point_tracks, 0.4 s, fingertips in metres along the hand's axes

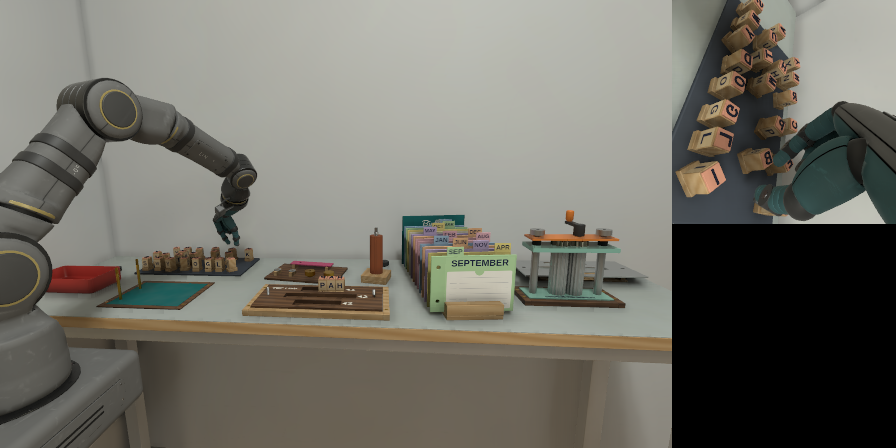R -274 45 954, 20 90 40, -80 -9 59, 12, tips 13 22 104, 13 57 106, 5 36 62. Base. Camera 292, -2 -98 -18
0: (215.7, 198.1, 0.906)
1: (234.6, 240.9, 0.945)
2: (227.0, 239.5, 0.964)
3 thumb: (0.013, 0.022, 0.104)
4 index: (0.013, 0.057, 0.106)
5 middle: (0.005, 0.036, 0.062)
base: (0.000, 0.000, 0.000)

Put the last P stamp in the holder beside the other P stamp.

0: (198.2, 201.4, 0.950)
1: (217.6, 240.2, 1.002)
2: (208.7, 239.4, 1.015)
3 thumb: (0.012, 0.023, 0.104)
4 index: (0.013, 0.056, 0.106)
